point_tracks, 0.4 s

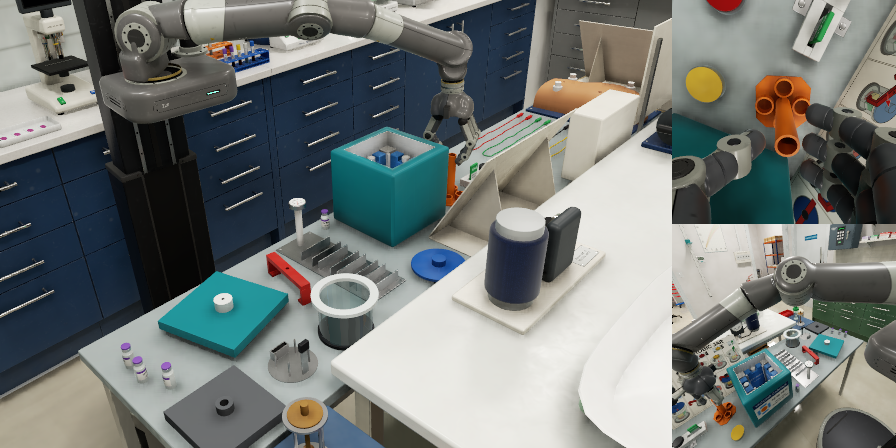R 318 -198 1704, 8 86 50, 92 13 -37, 34, tips 0 -30 176, 30 28 178, 0 28 178, -30 28 178. Camera 868, -4 -86 -52
0: (451.0, 109.5, 1.644)
1: (440.5, 150.2, 1.715)
2: (460.0, 152.0, 1.694)
3: (0.000, -0.030, 0.176)
4: (0.030, 0.028, 0.178)
5: (0.000, 0.028, 0.178)
6: (-0.030, 0.028, 0.178)

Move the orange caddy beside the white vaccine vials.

0: (450.8, 111.4, 1.647)
1: (445.7, 152.4, 1.712)
2: (454.7, 153.2, 1.702)
3: (0.000, -0.017, 0.173)
4: (0.030, 0.020, 0.177)
5: (0.000, 0.018, 0.177)
6: (-0.030, 0.020, 0.177)
